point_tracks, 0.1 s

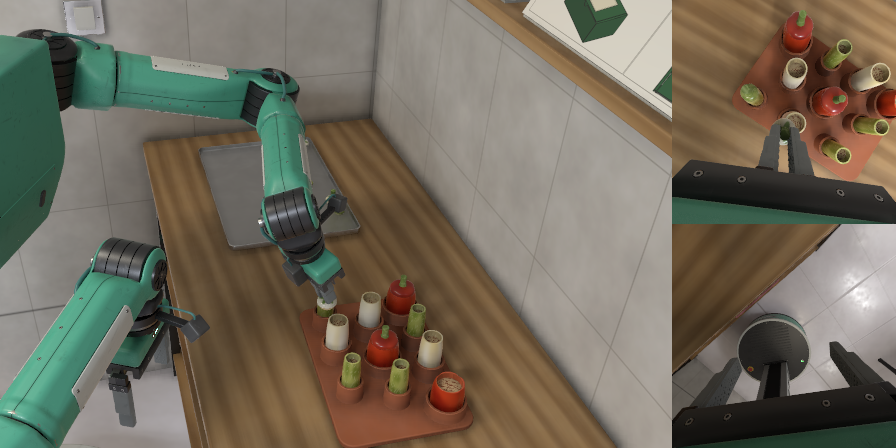R -268 227 1076, -5 82 57, -19 55 -81, 110. L -18 118 1315, 24 64 73, 63 47 -62, 11. Base. Camera 1854, 5 -82 -57
0: (135.8, 320.7, 1.007)
1: (161.8, 352.4, 1.129)
2: (125.1, 419.7, 1.023)
10: (305.5, 248.6, 1.228)
11: (330.1, 296.4, 1.306)
12: (319.0, 286.9, 1.325)
base: (0.000, 0.000, 0.000)

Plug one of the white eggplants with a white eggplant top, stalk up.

0: (136.2, 321.0, 1.007)
1: (162.1, 352.7, 1.129)
2: (125.4, 420.0, 1.023)
10: (317.3, 258.1, 1.230)
11: (340.6, 304.7, 1.309)
12: (330.5, 296.0, 1.327)
